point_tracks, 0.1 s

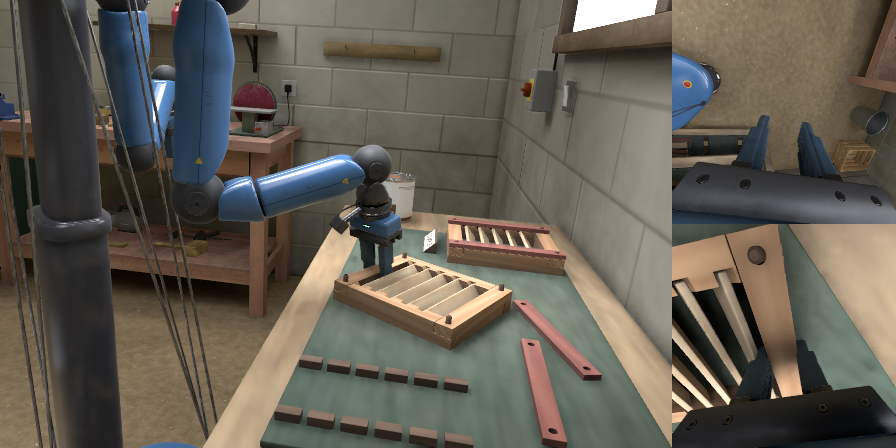R 85 91 1091, 8 90 43, -74 -23 63, 32. L -497 -224 1638, -6 85 53, 21 -51 84, 37. Base. Camera 1388, 6 -95 -30
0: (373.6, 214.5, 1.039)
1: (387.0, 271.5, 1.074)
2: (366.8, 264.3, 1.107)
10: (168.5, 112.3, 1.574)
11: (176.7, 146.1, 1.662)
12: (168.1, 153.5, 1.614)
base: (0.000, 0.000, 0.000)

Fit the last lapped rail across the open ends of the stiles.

0: (373.0, 214.6, 1.039)
1: (389.5, 272.7, 1.070)
2: (363.6, 263.3, 1.112)
10: (168.5, 112.2, 1.574)
11: (176.7, 146.0, 1.662)
12: (168.1, 153.4, 1.614)
